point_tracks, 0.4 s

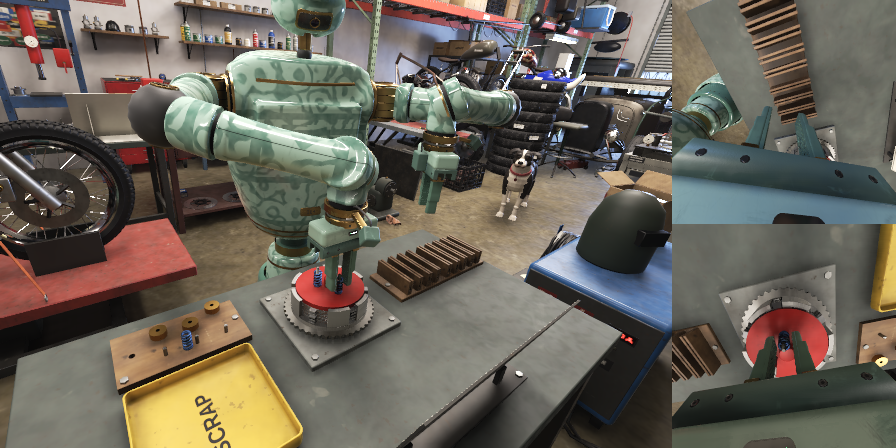R 5 100 597, -7 90 44, -81 21 -55, 23. L 199 -44 731, -6 89 44, 10 45 -89, 34. Base. Camera 1304, 6 -90 -43
0: (343.5, 218.5, 0.545)
1: (347.4, 275.7, 0.609)
2: (328.1, 283.0, 0.585)
10: (437.2, 148.0, 0.678)
11: (430.7, 207.7, 0.707)
12: (422.2, 197.9, 0.755)
base: (0.000, 0.000, 0.000)

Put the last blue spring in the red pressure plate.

0: (342.8, 205.9, 0.533)
1: (347.1, 265.6, 0.598)
2: (327.1, 272.3, 0.575)
10: (437.2, 147.9, 0.678)
11: (430.6, 207.7, 0.707)
12: (422.2, 197.9, 0.755)
